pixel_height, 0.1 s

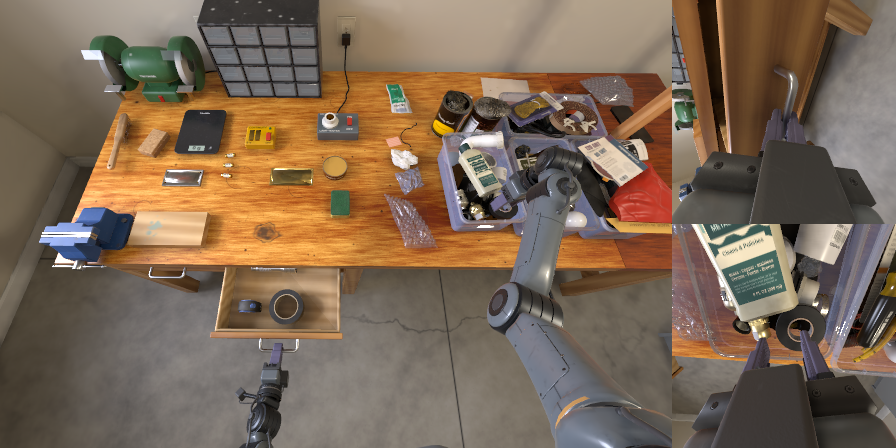R 501 737 382, -2 100 4, 96 1 27, 45. L -186 986 -20, 0 57 82, 0 82 -57, 10. Base. Head -8 67. Camera 1020, 0 92 39, 100 0 0

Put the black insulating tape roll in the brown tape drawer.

R499206261500500500500 L277350033499501500490 B500500500 E501500
